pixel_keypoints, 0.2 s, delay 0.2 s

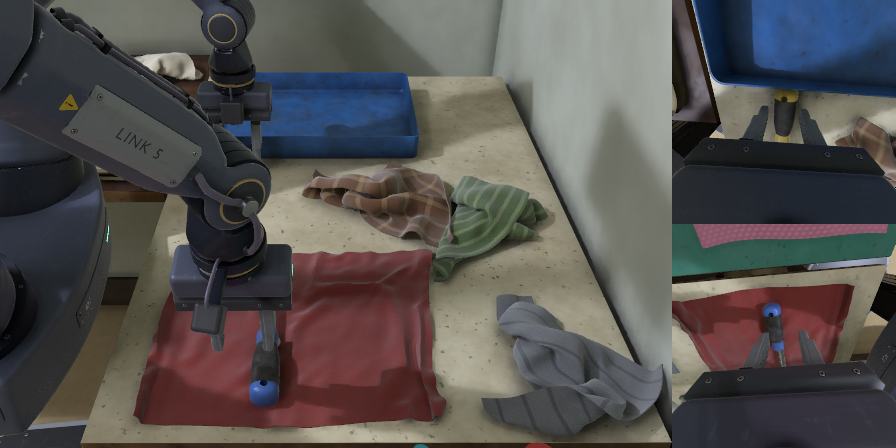R -98 119 731, 0 71 71, -100 0 -1, 42. L -158 -112 1135, -1 83 56, 100 1 0, 44. Base. Camera 611, 0 -81 -59

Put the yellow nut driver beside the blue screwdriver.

R378540465422663465362663466 L399304507424406507385405507
